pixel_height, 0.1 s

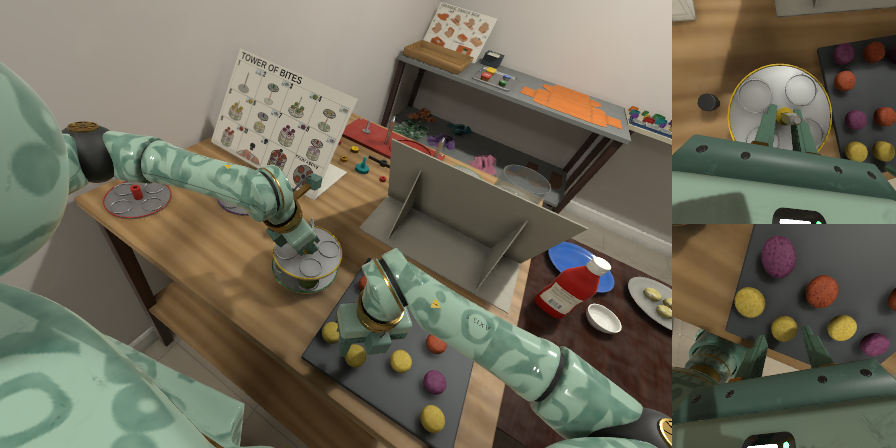R 133 546 242, 0 100 0, 99 0 16, 49. L 23 511 446, 40 87 30, 58 1 -81, 21. Base. Camera 605, 11 70 71, 99 -16 0

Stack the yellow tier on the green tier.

R359346059 L307246080500500500491 B500500500
